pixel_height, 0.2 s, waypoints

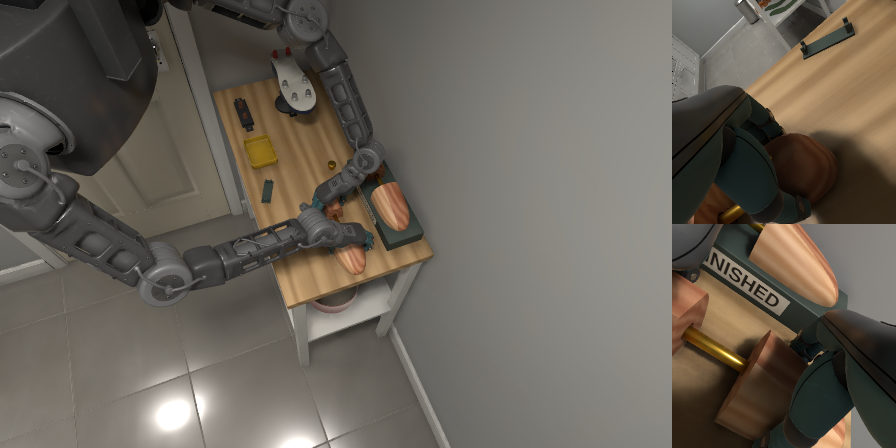R 77 1091 556, -1 100 1, 93 0 36, 81, tips 15 -2 124, 21 94 126, 4 93 126, -13 91 122. L 24 1081 678, 3 100 -5, 94 -2 33, 48, tips 16 -11 124, 21 -74 125, 4 -74 125, -13 -74 121. Base. Camera 1108, 3 87 50, 100 -4 0

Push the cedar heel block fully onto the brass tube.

R347244017500500500506t500496500i500504500m500504500r500504500 L329205027500500500506t500504500i500496500m500496500r500496500 B500500500
